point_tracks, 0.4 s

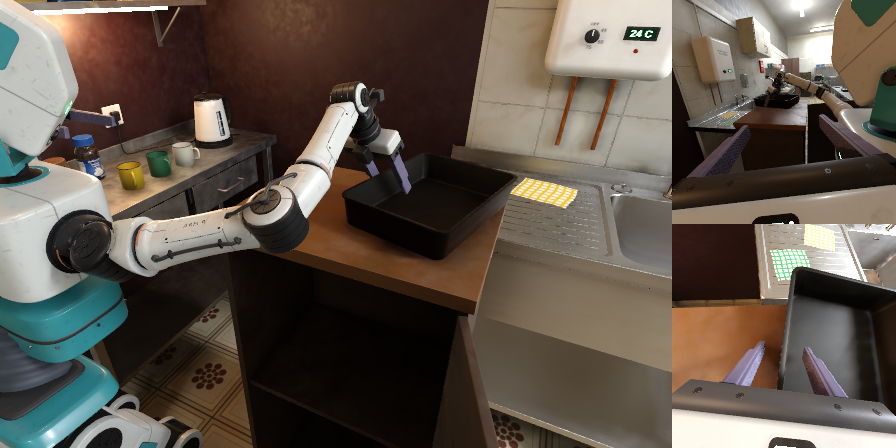R 132 -95 975, 41 56 72, 75 25 -61, 70. L -575 -226 947, 97 18 -17, -23 40 -89, 128. Camera 1530, 0 -87 -49
0: (373.2, 148.3, 0.888)
1: (375.1, 179.6, 1.002)
2: (406.6, 186.9, 0.947)
10: (42.4, 118.2, 0.968)
11: (59.9, 131.8, 0.882)
12: (109.4, 119.6, 1.013)

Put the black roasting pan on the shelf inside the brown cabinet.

0: (373.7, 149.1, 0.889)
1: (382.2, 181.7, 0.992)
2: (399.7, 185.7, 0.961)
10: (42.3, 118.2, 0.968)
11: (59.9, 131.9, 0.881)
12: (109.4, 119.7, 1.013)
